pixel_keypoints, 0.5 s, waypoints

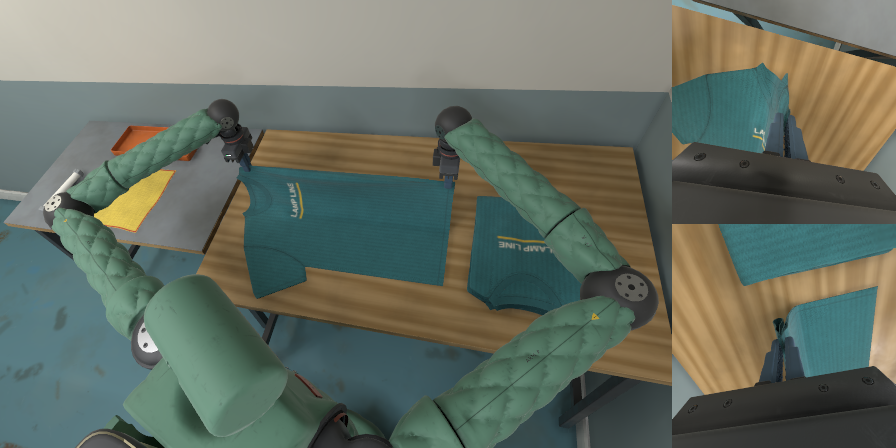R 316 -117 1158, 16 59 79, -24 80 -55, 6. L -286 -185 1330, 16 59 79, 24 -80 55, 4. Base. Camera 1078, -16 -58 -80

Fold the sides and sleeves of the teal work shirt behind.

R614386548611431538611437542 L407368541419409533418413537 B500500500
